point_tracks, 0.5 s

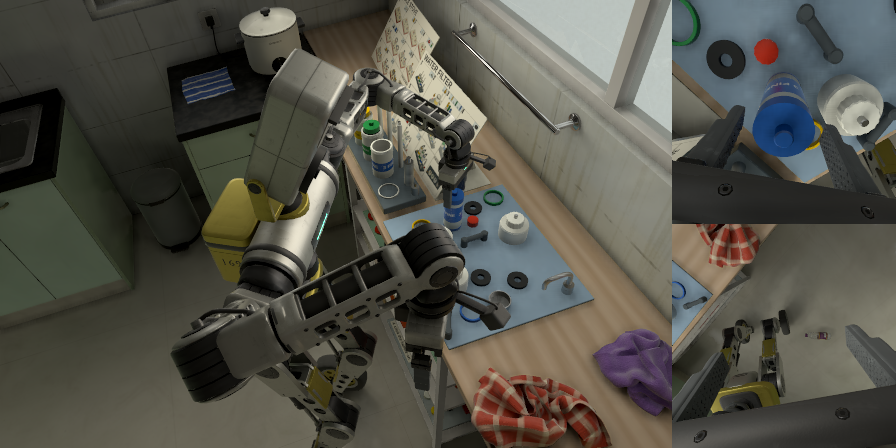R 136 176 742, 12 67 73, -26 74 -63, 110. L 329 -81 1412, 12 67 73, -58 64 -50, 72. Base. Camera 1158, -12 -67 -74
0: (429.2, 297.7, 0.654)
1: (434.1, 306.4, 0.782)
2: (420.9, 385.3, 0.701)
10: (455.6, 160.8, 1.324)
11: (445.6, 204.0, 1.389)
12: (461.0, 183.7, 1.434)
base: (0.000, 0.000, 0.000)

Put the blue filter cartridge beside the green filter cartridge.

0: (429.2, 297.8, 0.654)
1: (434.1, 306.4, 0.782)
2: (420.9, 385.3, 0.701)
10: (455.6, 161.0, 1.325)
11: (448.0, 201.1, 1.396)
12: (458.8, 186.8, 1.428)
